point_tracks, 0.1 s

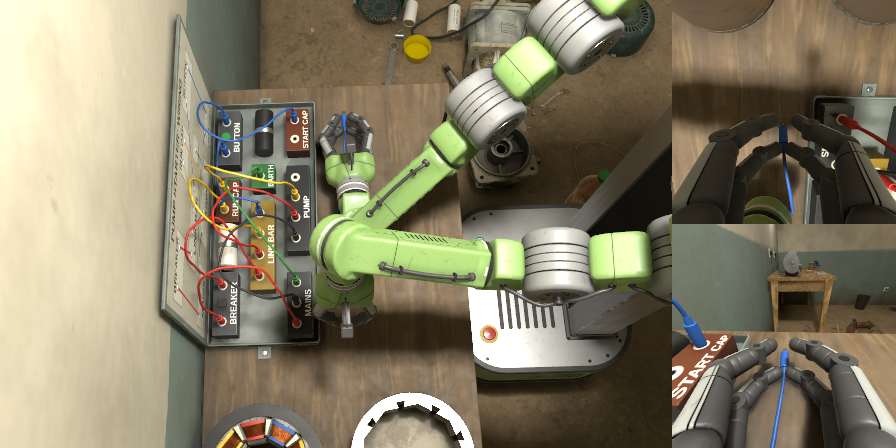R 17 -191 1390, -8 -82 57, 100 -10 1, 12, tips 18 -14 147, 18 14 147, -18 8 146, -18 -9 146. L 15 147 1213, 2 46 89, -100 2 1, 12, tips 18 14 147, 18 -14 147, -18 -9 146, -18 9 146. Base. Camera 1274, -2 -33 -94
0: (349.9, 173.0, 1.321)
1: (335.7, 126.0, 1.390)
2: (352.1, 124.4, 1.390)
3: (0.018, -0.014, 0.147)
4: (0.018, 0.014, 0.147)
5: (-0.018, 0.008, 0.146)
6: (-0.018, -0.009, 0.146)
10: (343.5, 282.1, 1.107)
11: (334.6, 309.4, 1.214)
12: (353.6, 309.0, 1.213)
13: (0.018, 0.014, 0.147)
14: (0.018, -0.014, 0.147)
15: (-0.018, -0.009, 0.146)
16: (-0.018, 0.009, 0.146)
base: (0.000, 0.000, 0.000)

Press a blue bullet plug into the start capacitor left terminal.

0: (350.2, 172.5, 1.323)
1: (336.3, 125.8, 1.392)
2: (352.6, 124.3, 1.392)
5: (-0.019, -0.001, 0.142)
6: (-0.022, -0.001, 0.143)
10: (343.3, 282.0, 1.107)
11: (334.3, 309.4, 1.214)
12: (353.6, 308.9, 1.214)
15: (-0.019, 0.001, 0.142)
16: (-0.021, -0.003, 0.141)
